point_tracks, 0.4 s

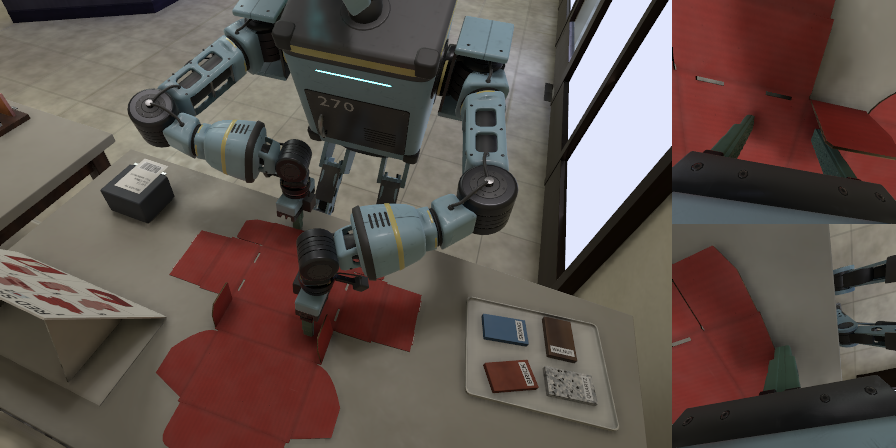R -97 -1 1005, -3 65 76, 40 -69 61, 0. L -42 190 844, -5 65 75, -32 71 -63, 80. Base. Camera 778, 4 -65 -76
0: (294.8, 189.2, 0.914)
1: (295.1, 225.5, 0.999)
2: (298.6, 220.1, 1.011)
10: (315.8, 281.1, 0.754)
11: (306.8, 332.1, 0.813)
12: (323.2, 292.4, 0.876)
base: (0.000, 0.000, 0.000)

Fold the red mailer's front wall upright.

0: (280.4, 181.4, 0.893)
1: (292.0, 221.7, 0.969)
2: (295.6, 216.2, 0.982)
10: (316.0, 283.9, 0.763)
11: (307.1, 333.9, 0.823)
12: (323.6, 294.5, 0.886)
